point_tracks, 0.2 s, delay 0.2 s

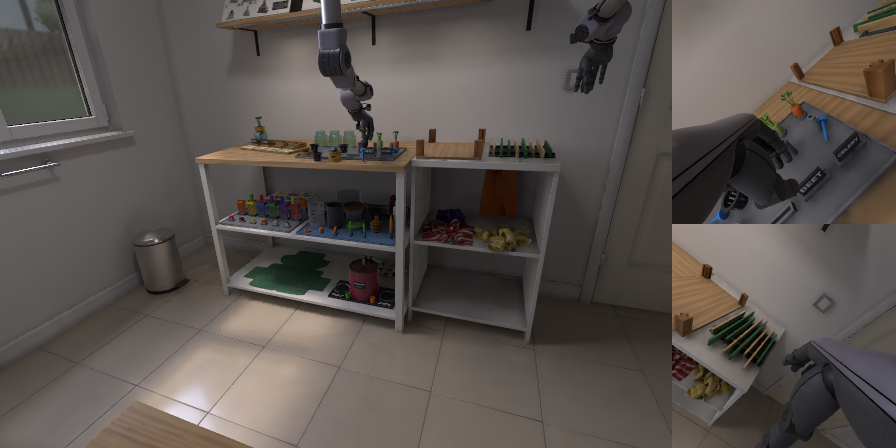R 805 -439 1173, 6 93 37, 39 -36 85, 96, tips 15 -12 123, 26 105 124, 5 106 125, -16 106 122, -40 102 103. L 140 -386 1623, 9 90 42, -52 40 -75, 22, tips 15 -28 124, 22 -65 125, 5 -65 125, -11 -40 66, -27 -38 59. Base. Camera 1206, -6 -93 -37
0: (590.1, 47.3, 1.128)
1: (586.0, 89.0, 1.124)
2: (579.1, 87.3, 1.222)
3: (0.015, -0.012, 0.123)
4: (0.026, 0.105, 0.124)
5: (0.005, 0.106, 0.125)
6: (-0.016, 0.106, 0.122)
7: (-0.040, 0.102, 0.103)
10: (364.6, 109.8, 1.573)
11: (364.0, 138.4, 1.608)
12: (368.2, 136.4, 1.639)
13: (0.015, -0.028, 0.124)
14: (0.022, -0.065, 0.125)
15: (0.005, -0.065, 0.125)
16: (-0.011, -0.040, 0.066)
17: (-0.027, -0.038, 0.059)
base: (0.000, 0.000, 0.000)

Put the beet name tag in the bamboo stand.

0: (589.8, 47.4, 1.129)
1: (585.7, 89.1, 1.124)
2: (578.8, 87.4, 1.222)
10: (366.8, 111.3, 1.569)
11: (366.1, 140.0, 1.603)
12: (370.2, 137.9, 1.635)
13: (0.015, -0.029, 0.125)
15: (0.005, -0.066, 0.126)
16: (-0.012, -0.041, 0.065)
